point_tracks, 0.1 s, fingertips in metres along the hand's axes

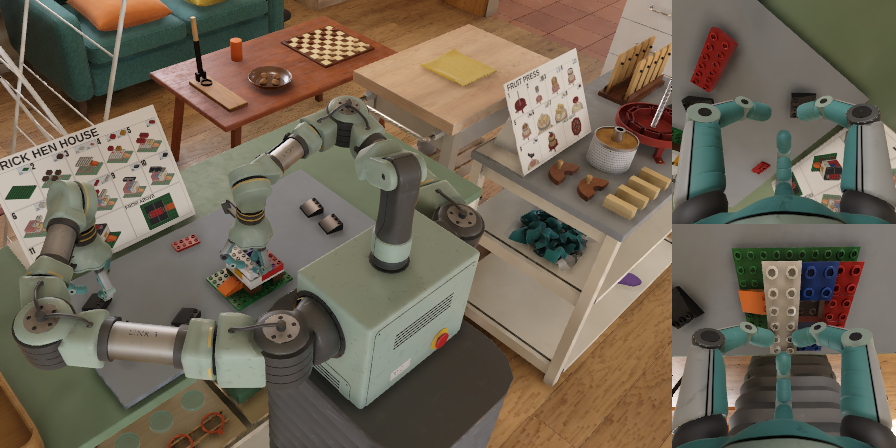R -192 96 1464, -8 74 66, 98 -8 20, 23, tips 0 -20 132, 16 9 132, -17 9 132. L -501 138 1355, -5 76 65, -95 16 -26, 32, tips 0 24 132, 21 -12 132, -20 -12 132. Base. Camera 1965, 6 -76 -65
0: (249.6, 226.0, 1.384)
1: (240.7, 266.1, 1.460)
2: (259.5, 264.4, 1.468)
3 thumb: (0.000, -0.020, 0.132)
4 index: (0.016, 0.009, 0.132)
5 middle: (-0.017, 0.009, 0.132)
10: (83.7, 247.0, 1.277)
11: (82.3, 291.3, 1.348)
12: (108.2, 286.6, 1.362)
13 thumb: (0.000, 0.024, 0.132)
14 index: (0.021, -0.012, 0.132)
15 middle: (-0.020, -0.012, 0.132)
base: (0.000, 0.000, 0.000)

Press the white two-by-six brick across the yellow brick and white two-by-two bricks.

0: (249.8, 226.3, 1.385)
1: (244.2, 266.2, 1.462)
2: (256.5, 265.1, 1.468)
3 thumb: (0.000, -0.013, 0.128)
4 index: (0.007, 0.004, 0.126)
5 middle: (-0.008, 0.002, 0.125)
10: (83.7, 247.0, 1.277)
11: (82.2, 291.4, 1.348)
12: (108.2, 286.6, 1.362)
14 index: (0.020, -0.012, 0.133)
